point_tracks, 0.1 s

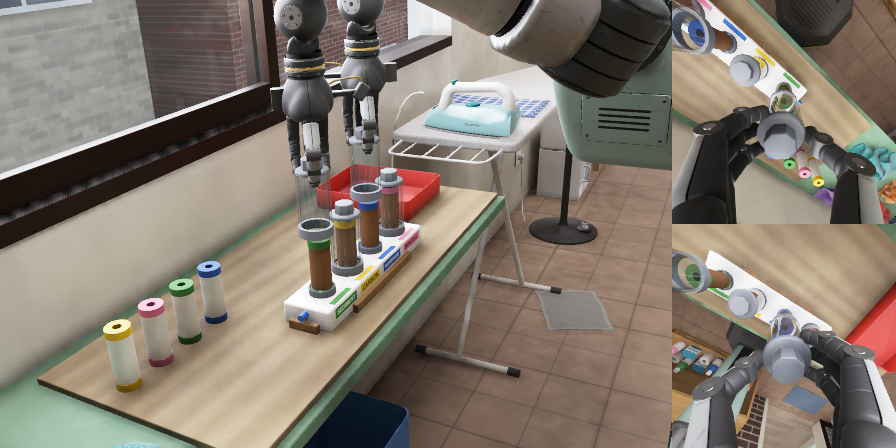R 51 -150 1191, 4 92 39, -11 -39 92, 47, tips 0 -30 144, 23 26 146, 0 35 146, -23 26 145. L -37 -84 1048, 6 92 40, 11 39 -92, 47, tips 0 30 144, 23 -25 146, 0 -35 147, -23 -26 146. Base. Camera 1424, -6 -92 -39
0: (361.9, 70.4, 1.144)
1: (366.8, 143.9, 1.160)
2: (361.1, 133.6, 1.222)
3: (0.000, -0.030, 0.144)
4: (0.023, 0.026, 0.146)
5: (0.000, 0.035, 0.146)
6: (-0.023, 0.026, 0.145)
10: (305.8, 92.5, 1.001)
11: (313.1, 176.0, 1.018)
12: (309.7, 162.4, 1.079)
13: (0.000, 0.030, 0.144)
14: (0.023, -0.025, 0.146)
15: (0.000, -0.035, 0.147)
16: (-0.023, -0.026, 0.146)
base: (0.000, 0.000, 0.000)

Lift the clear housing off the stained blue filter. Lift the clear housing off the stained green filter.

0: (341.5, 54.8, 1.152)
1: (343.9, 127.1, 1.174)
2: (345.6, 119.5, 1.222)
3: (0.000, 0.004, 0.130)
4: (0.023, 0.010, 0.142)
5: (0.000, 0.008, 0.139)
6: (-0.023, 0.011, 0.141)
10: (283.1, 75.0, 1.008)
11: (287.7, 156.8, 1.031)
12: (291.8, 146.8, 1.080)
13: (0.000, -0.004, 0.130)
14: (0.023, -0.010, 0.141)
15: (0.000, -0.008, 0.140)
16: (-0.023, -0.009, 0.141)
